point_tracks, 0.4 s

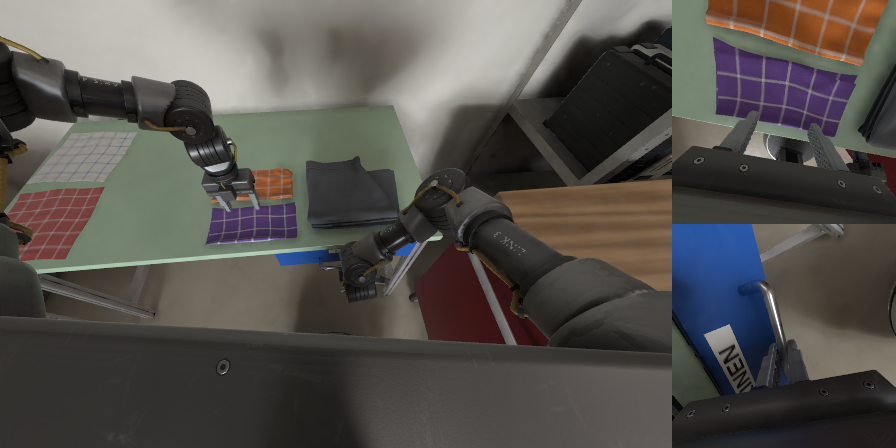R 49 141 796, -5 -8 100, 8 99 8, 12. L -265 -53 667, 0 53 85, 100 -8 5, 70. Base. Head 3 58. Camera 1452, 0 -53 -85
0: (354.0, 275.0, 0.677)
1: (349.0, 259.9, 0.795)
2: (349.7, 269.1, 0.797)
10: (224.8, 174.6, 0.566)
11: (257.7, 203.2, 0.670)
12: (225.5, 205.5, 0.665)
base: (0.000, 0.000, 0.000)
head: (0.051, 1.012)

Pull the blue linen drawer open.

0: (354.7, 279.5, 0.670)
1: (349.7, 265.3, 0.788)
2: (350.1, 271.2, 0.790)
10: (224.6, 174.8, 0.565)
11: (257.6, 203.4, 0.669)
12: (225.4, 205.7, 0.665)
head: (0.048, 1.012)
